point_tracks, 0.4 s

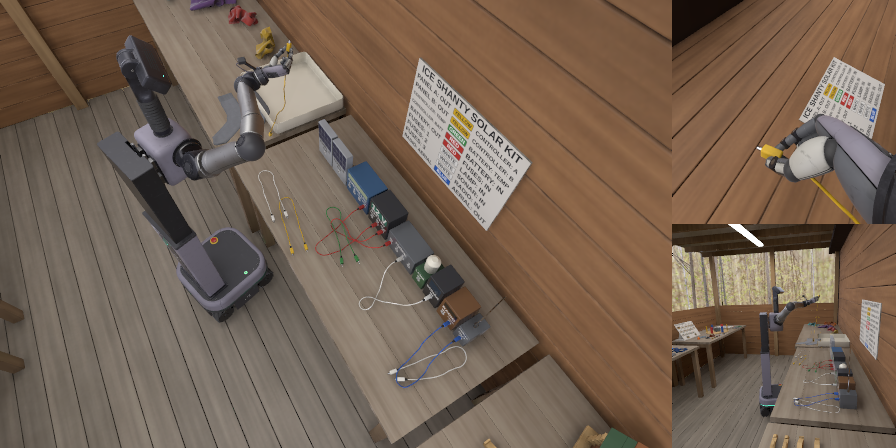R -167 -607 1398, 45 -89 5, 87 43 -25, 3, tips 14 28 104, 13 49 105, 6 38 53, -8 36 47. Base. Camera 2340, 1 -52 -86
0: (271.4, 79.1, 1.393)
1: (284.6, 48.0, 1.401)
2: (290.1, 50.1, 1.396)
3: (0.014, 0.028, 0.104)
4: (0.013, 0.049, 0.105)
5: (0.006, 0.038, 0.053)
6: (-0.008, 0.036, 0.047)
base: (0.000, 0.000, 0.000)

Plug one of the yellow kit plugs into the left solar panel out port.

0: (271.8, 79.3, 1.393)
1: (285.3, 48.4, 1.401)
2: (290.1, 50.2, 1.396)
3: (0.015, 0.040, 0.100)
4: (0.015, 0.036, 0.100)
5: (0.005, 0.038, 0.053)
6: (-0.008, 0.035, 0.048)
base: (0.006, 0.019, 0.000)
